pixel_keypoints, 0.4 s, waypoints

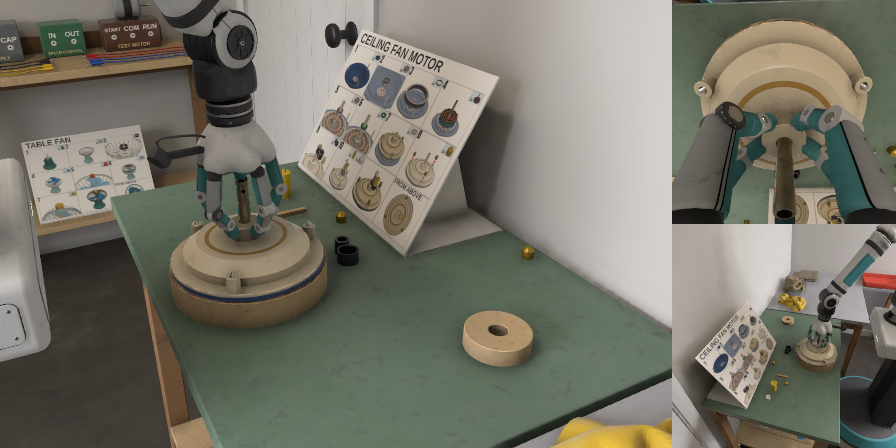R -128 -3 902, 5 88 48, 49 -44 76, 34, tips 0 -24 145, 23 -7 146, 15 20 146, -14 21 146, -24 -8 145. Base. Camera 511, -1 -89 -46

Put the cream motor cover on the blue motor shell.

R398376501395510499419483503t500498501i503499501m501501500r498501500l499500501 B500500500
